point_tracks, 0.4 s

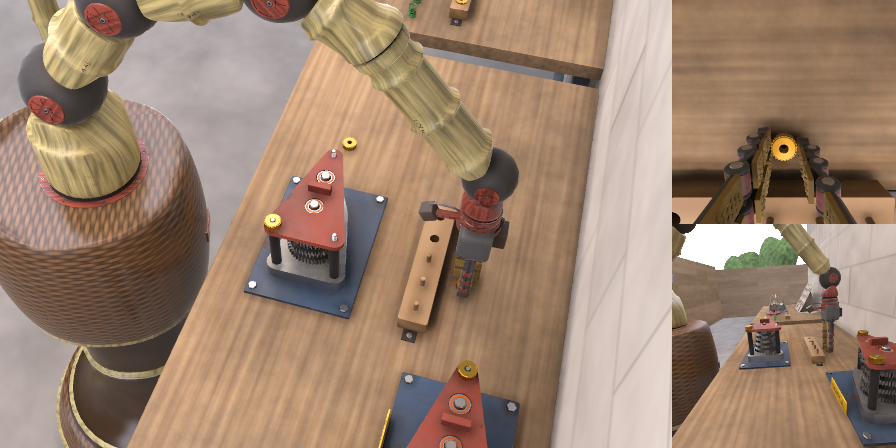R 222 95 1364, 1 59 81, -24 78 -57, 26. Camera 2018, 0 -59 -80
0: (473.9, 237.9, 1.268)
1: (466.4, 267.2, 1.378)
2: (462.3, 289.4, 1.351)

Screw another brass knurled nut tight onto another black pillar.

0: (474.1, 236.3, 1.265)
1: (466.0, 267.8, 1.372)
2: (463.0, 286.0, 1.350)
